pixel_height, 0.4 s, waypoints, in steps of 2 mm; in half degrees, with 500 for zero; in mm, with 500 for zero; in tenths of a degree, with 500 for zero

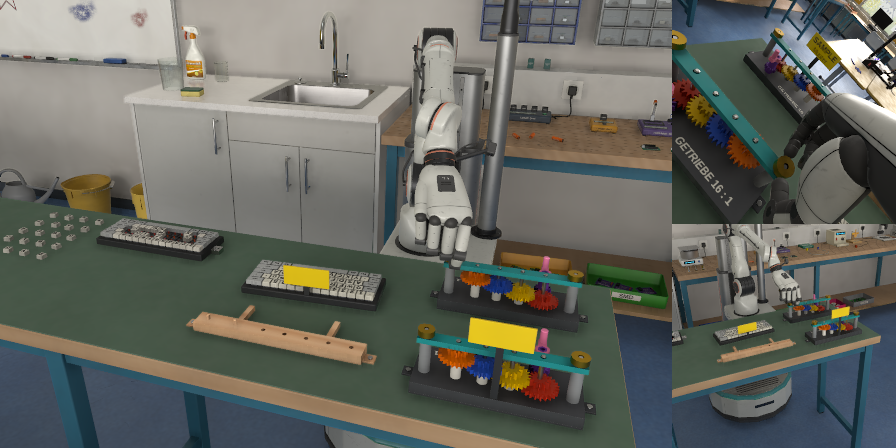R 229 571 1064, -1 100 0, 0 0 -100, 17, tips 24 40 155, 24 94 157, 9 61 105, -14 57 94, -30 55 84. Base. Camera 1513, 0 41 91, 100 0 0

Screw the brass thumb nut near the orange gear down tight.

R449261472499446499501t500500500i500500499m500500499r500500500l500500500 B500500500
